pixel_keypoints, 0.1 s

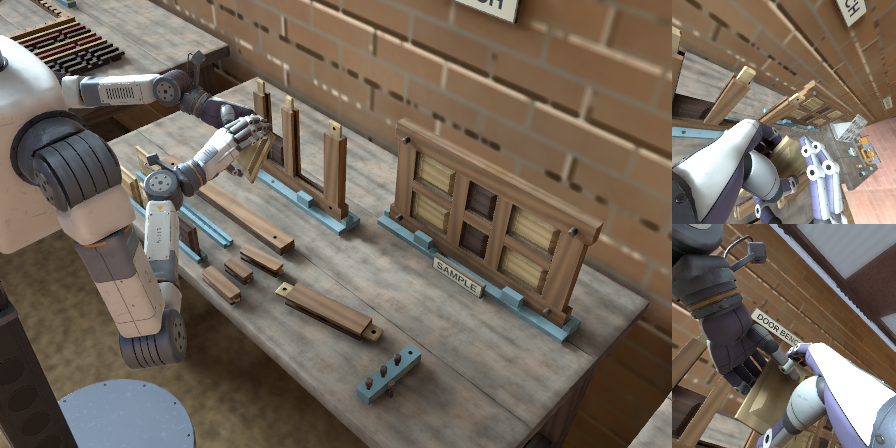R -187 -168 1469, 66 -6 75, 39 -82 -41, 96, tips 14 -20 119, 21 112 120, 4 112 123, -12 111 120, -28 105 102. L -180 -183 1464, 49 72 -48, -77 11 -63, 34, tips 15 -22 124, 21 -71 125, 4 -71 125, -12 -72 121, -28 -74 110. Base. Camera 1098, 1 -75 -66

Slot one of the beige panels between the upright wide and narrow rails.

R370381500t498508502i500490503m500493501r500496501l500501500 L394320500404373499428372502t500501500i500500500m500500500r500500500l500500500
